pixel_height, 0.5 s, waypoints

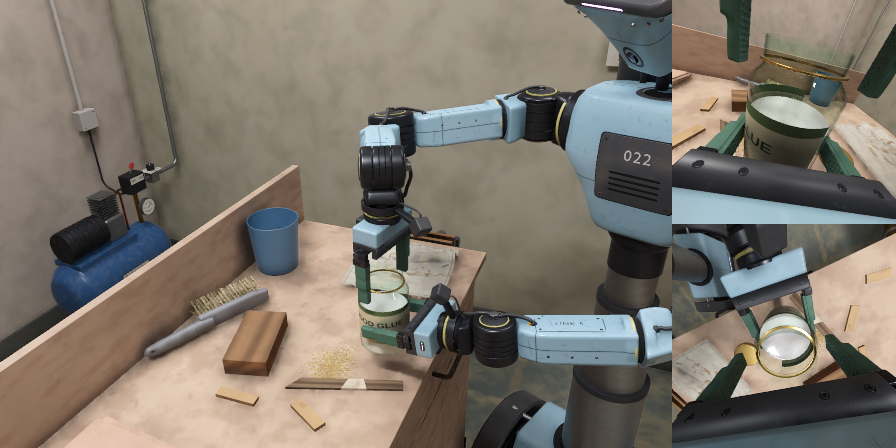R 53 524 807, 0 100 0, -60 -1 -80, 110. L 48 605 807, -83 15 54, 55 0 84, 88. Camera 712, -3 45 89, 100 6 0

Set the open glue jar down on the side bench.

R383293157499500500453 L381316109500500500490
